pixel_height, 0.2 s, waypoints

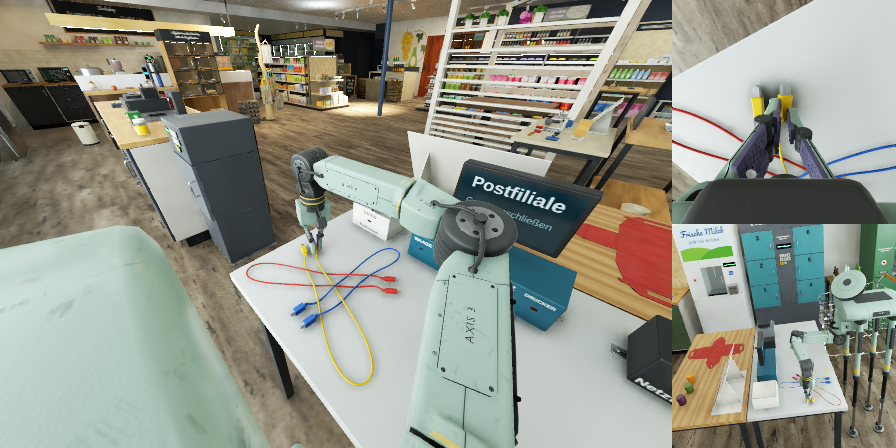R -60 445 524, 0 100 2, 94 0 34, 8. Base. Camera 475, 0 58 82, 100 0 0

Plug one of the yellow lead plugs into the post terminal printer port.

R315243030500500500499 B500500500
